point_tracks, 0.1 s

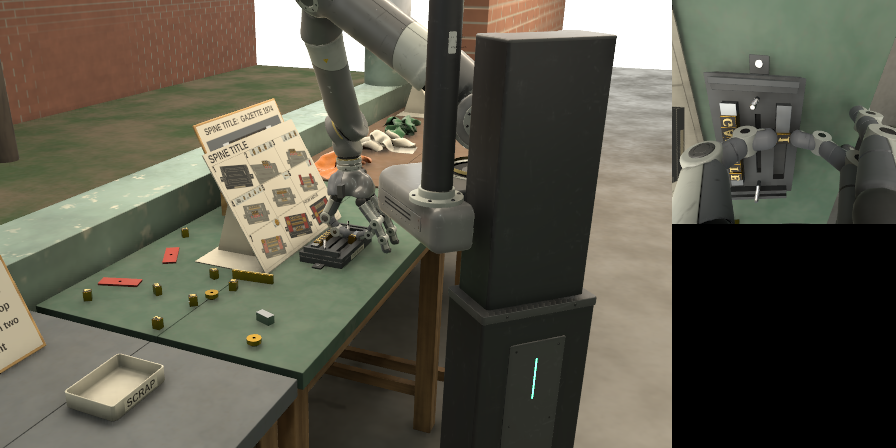R 43 34 1712, 6 95 32, 92 7 -40, 15, tips 0 -21 157, 30 94 177, 0 18 160, -30 95 176. Base. Camera 1462, 0 -94 -35
0: (349.8, 189.8, 1.673)
1: (346.0, 236.3, 1.719)
2: (359.3, 237.5, 1.705)
3: (0.000, -0.021, 0.157)
4: (0.030, 0.094, 0.177)
5: (0.000, 0.018, 0.160)
6: (-0.030, 0.095, 0.176)
base: (0.000, 0.000, 0.000)

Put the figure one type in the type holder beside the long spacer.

0: (349.3, 188.4, 1.673)
1: (345.4, 234.9, 1.718)
2: (359.1, 236.1, 1.704)
3: (0.000, -0.022, 0.157)
